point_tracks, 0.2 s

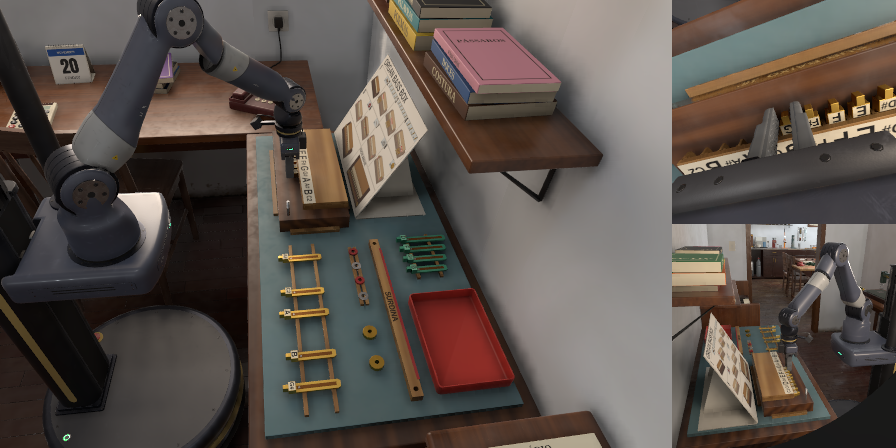R -128 -146 1265, -5 74 67, -14 -67 73, 17. Base. Camera 830, 4 -73 -68
0: (287.8, 131.6, 1.185)
1: (289.1, 173.7, 1.252)
2: (288.2, 165.8, 1.279)
base: (0.000, 0.000, 0.000)

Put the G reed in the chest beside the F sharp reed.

0: (286.5, 124.4, 1.165)
1: (288.0, 167.4, 1.232)
2: (287.2, 159.5, 1.259)
